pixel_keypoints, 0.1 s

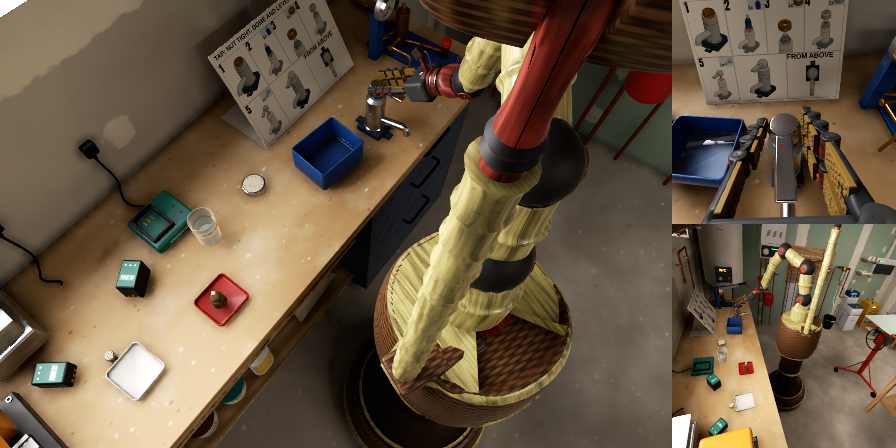R 119 -368 1286, -65 -18 74, 61 -70 37, 42. Base. Camera 2048, -2 -47 -88

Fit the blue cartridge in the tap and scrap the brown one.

R578291503538302505549284502 B500500500
